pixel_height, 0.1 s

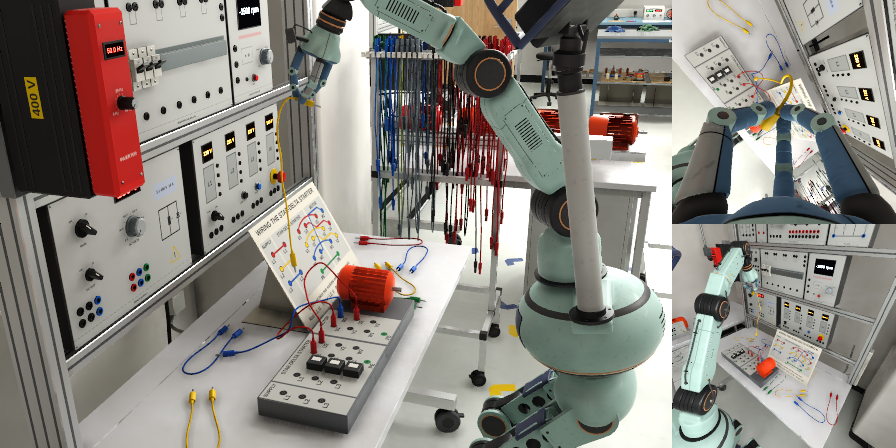R -82 266 1466, -42 91 1, -18 -10 98, 4, tips 0 -20 145, 5 0 146, -5 3 147. Base. Camera 881, -1 36 93, 100 3 0

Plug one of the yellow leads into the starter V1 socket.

R285099611499496504511t500516492i477489483m523487482
